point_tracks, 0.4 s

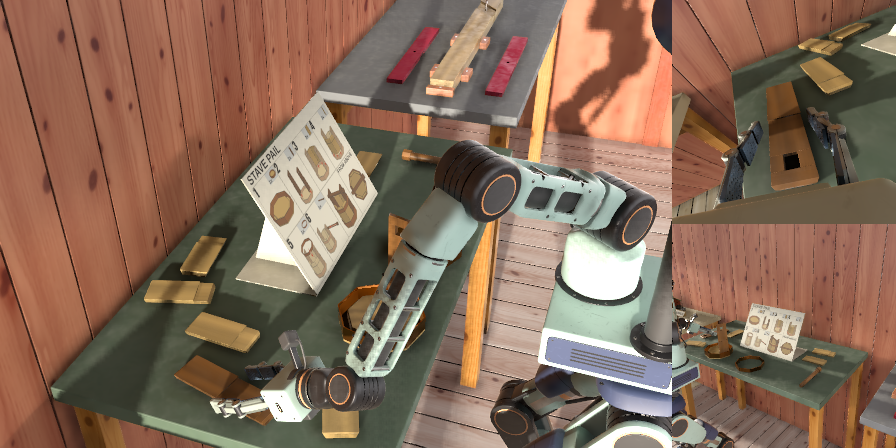R -167 282 1380, -70 15 70, 57 -48 67, 78. Base. Camera 1856, -3 -82 -57
0: (283.4, 387.5, 1.296)
1: (218.7, 405.9, 1.347)
2: (255.7, 370.4, 1.413)
base: (0.000, 0.000, 0.000)

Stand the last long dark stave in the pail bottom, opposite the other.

0: (283.2, 387.0, 1.296)
1: (228.6, 396.3, 1.364)
2: (246.4, 379.4, 1.396)
